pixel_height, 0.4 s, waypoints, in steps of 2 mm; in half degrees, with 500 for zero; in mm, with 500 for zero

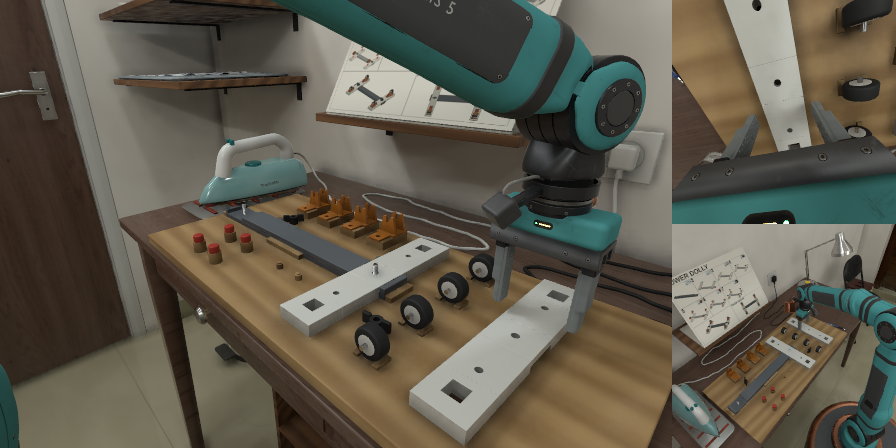R 227 264 385, 0 100 0, -66 0 75, 73. Camera 1084, -1 38 93, 100 2 0

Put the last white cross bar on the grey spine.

R531323396500500500500
